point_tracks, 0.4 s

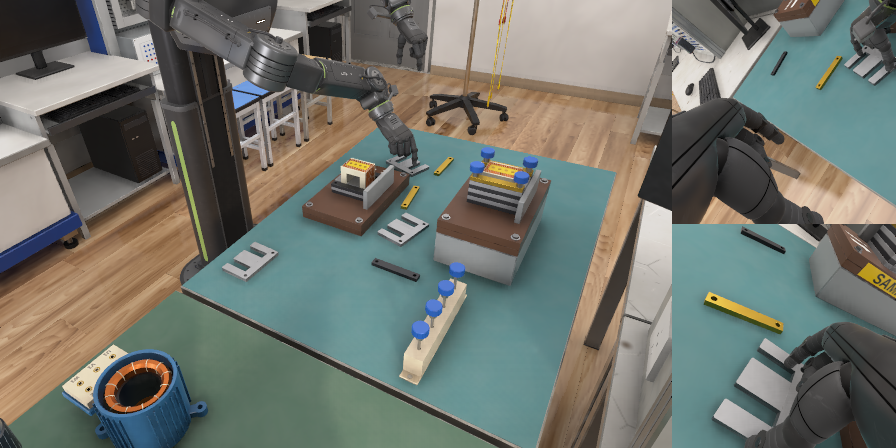R 173 -176 1248, 16 74 65, 60 45 -66, 46, tips 13 -1 104, 13 80 105, 5 37 63, -8 34 56, -18 33 50. L 208 -452 1363, 3 81 58, -59 -45 67, 47, tips 13 1 104, 13 -80 105, 5 -37 62, -8 -34 55, -18 -32 50. Base. Camera 617, -3 -81 -58
0: (398.7, 113.4, 1.170)
1: (393.3, 150.3, 1.270)
2: (411.1, 159.4, 1.226)
3: (0.013, -0.001, 0.104)
4: (0.013, 0.080, 0.105)
5: (0.005, 0.037, 0.063)
6: (-0.008, 0.034, 0.056)
7: (-0.018, 0.033, 0.050)
10: (411.1, 17.8, 1.293)
11: (400.5, 60.1, 1.385)
12: (416.9, 65.6, 1.341)
13: (0.013, 0.001, 0.104)
14: (0.013, -0.080, 0.105)
15: (0.005, -0.037, 0.062)
16: (-0.008, -0.034, 0.055)
17: (-0.018, -0.032, 0.050)
base: (0.000, 0.000, 0.000)

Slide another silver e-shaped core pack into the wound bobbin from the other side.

0: (398.2, 120.1, 1.180)
1: (393.1, 156.1, 1.280)
2: (410.7, 165.3, 1.237)
3: (0.013, -0.001, 0.105)
4: (0.013, 0.079, 0.106)
7: (-0.018, 0.033, 0.051)
10: (411.1, 17.8, 1.293)
11: (400.6, 60.1, 1.385)
12: (416.9, 65.6, 1.341)
14: (0.012, -0.080, 0.106)
17: (-0.018, -0.032, 0.049)
